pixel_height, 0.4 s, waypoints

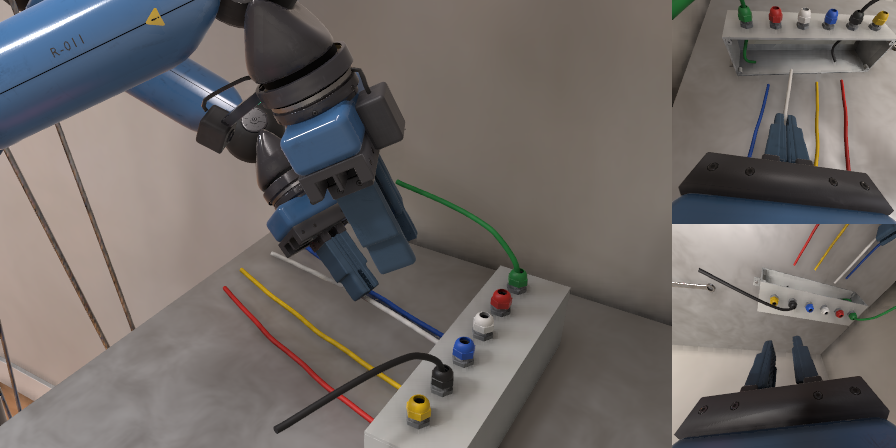R 44 303 498, 45 89 -5, 12 0 99, 26. L 30 503 729, 57 62 -53, -72 7 -69, 4. Base. Camera 549, 0 50 87, 100 0 0

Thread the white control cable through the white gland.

R392240246500500500500 L362218133527527480496 B500500500
